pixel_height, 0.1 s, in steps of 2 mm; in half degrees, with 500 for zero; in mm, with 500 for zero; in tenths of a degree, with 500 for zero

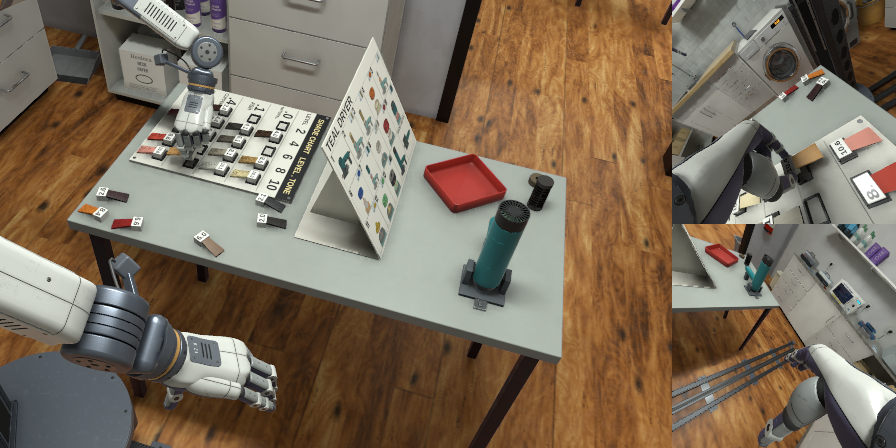R -81 740 398, 0 100 0, 96 0 27, 96, tips 15 -12 123, 21 106 124, 4 106 125, -13 107 122, -28 104 102. L -249 970 1131, 1 100 0, 20 0 98, 12, tips 16 -28 124, 15 -65 125, 6 -45 63, -10 -43 56, -22 -41 51. Base. Camera 1827, 7 72 69, 100 -9 0

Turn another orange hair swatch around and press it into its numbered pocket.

R218391543 L189150424501507501488t501487496i502512497m500500500r500501501l500500500 B500500500
